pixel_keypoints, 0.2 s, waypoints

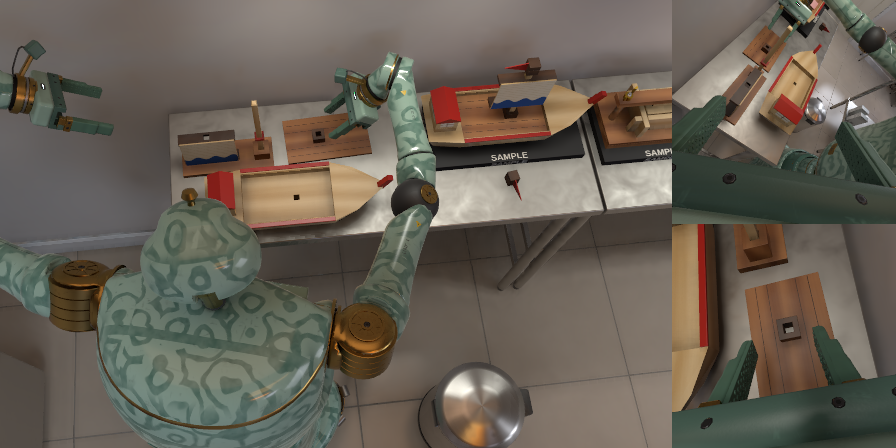R -8 -232 1601, -62 37 69, -16 -92 36, 56. L -436 -211 1305, 80 10 59, 39 67 -63, 110. Base. Camera 2342, 2 -36 -93

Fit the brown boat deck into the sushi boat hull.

R524315513492372513488334511 L197309500 B500500500
